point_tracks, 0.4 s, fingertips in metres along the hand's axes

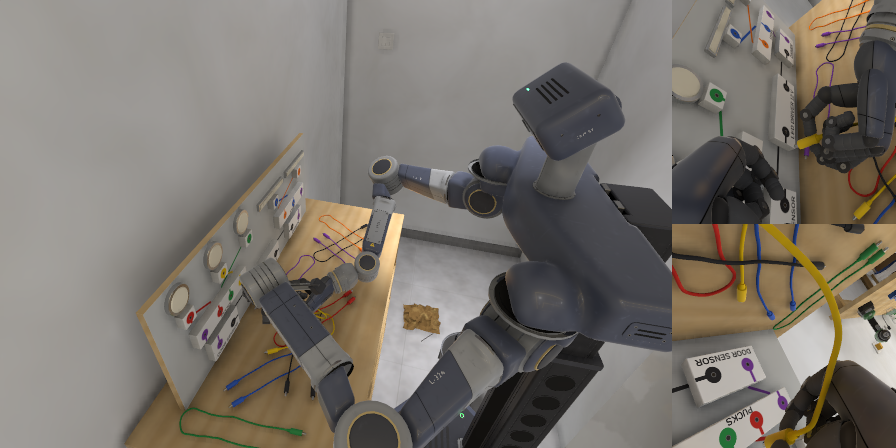R -145 184 927, -98 -19 5, -19 91 -36, 1, tips 19 34 107, 18 56 109, 6 45 63, -10 43 56, -22 41 51. L -161 201 832, -17 81 57, 16 59 -79, 11, tips 17 -28 106, 18 -65 108, 7 -43 74, -10 -40 66, -21 -40 59. Base. Camera 878, 2 -80 -59
0: (324.5, 303.7, 0.921)
1: (279.7, 290.4, 0.931)
2: (277.6, 298.6, 0.923)
3 thumb: (0.019, 0.034, 0.107)
4 index: (0.018, 0.056, 0.109)
5 middle: (0.006, 0.045, 0.063)
6 ring: (-0.010, 0.043, 0.056)
7 little: (-0.022, 0.041, 0.051)
10: (268.3, 272.2, 0.764)
11: (265.1, 315.3, 0.820)
12: (264.9, 304.9, 0.845)
13 thumb: (0.017, -0.028, 0.106)
14 index: (0.018, -0.065, 0.108)
15 middle: (0.007, -0.043, 0.074)
16 ring: (-0.010, -0.040, 0.066)
17 little: (-0.021, -0.040, 0.059)
base: (0.000, 0.000, 0.000)

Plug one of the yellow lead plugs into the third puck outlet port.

0: (309.7, 293.7, 0.950)
1: (266.2, 282.8, 0.963)
2: (264.8, 290.4, 0.959)
3 thumb: (0.020, 0.047, 0.100)
4 index: (0.022, 0.043, 0.101)
6 ring: (-0.010, 0.044, 0.055)
7 little: (-0.021, 0.041, 0.051)
10: (257.6, 277.8, 0.768)
11: (257.2, 321.5, 0.821)
12: (254.0, 311.6, 0.844)
